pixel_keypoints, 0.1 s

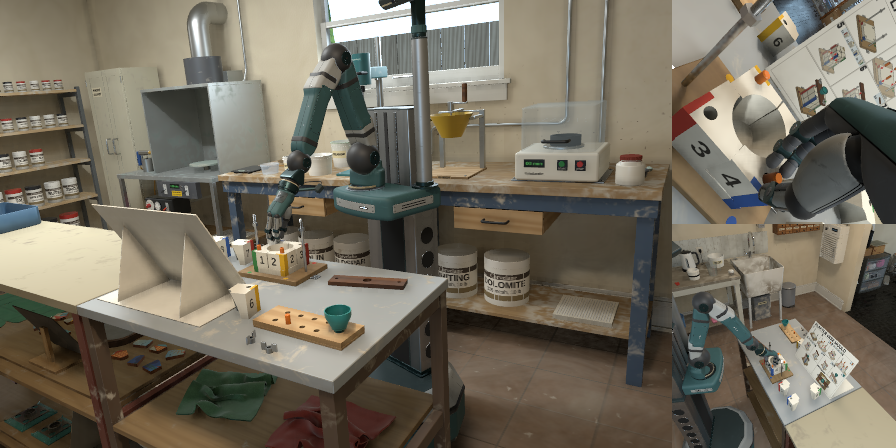R -174 37 1585, -9 93 37, -49 28 -82, 15, tips 15 31 124, 24 60 125, 6 62 125. Base. Camera 1346, -8 -96 -26

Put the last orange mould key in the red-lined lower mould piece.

R444461500446513502438520498t500498500i500504500m500503499 B500500500
